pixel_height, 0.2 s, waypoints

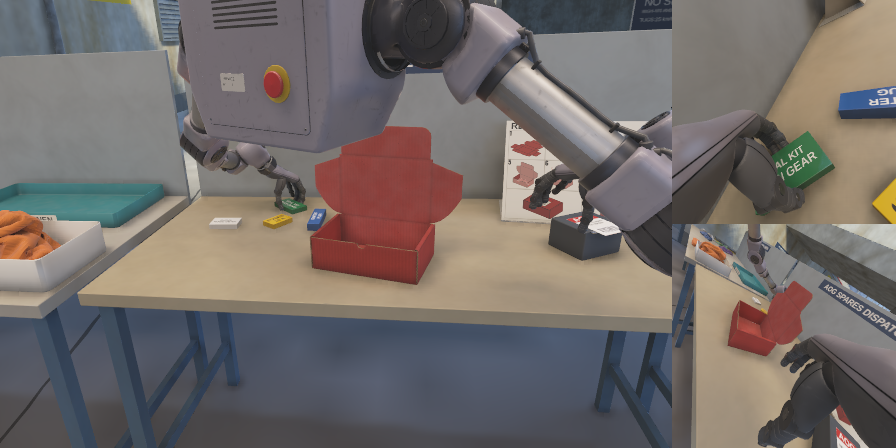R 412 332 854, -14 97 19, -58 -24 78, 83, tips 15 -2 125, 25 96 125, 5 96 125, -15 96 122, -38 93 107. L -168 504 1477, 3 100 -4, -81 0 -59, 54, tips 15 -12 124, 24 -81 125, 5 -81 125, -14 -80 122, -37 -87 110. Base. Camera 520, -1 37 93, 100 4 0

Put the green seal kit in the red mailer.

R558213188t500500500i500500500m500500500r500500500l500501499 L289199029500500500485t501487499i499507500m500502500r500502500l500500500
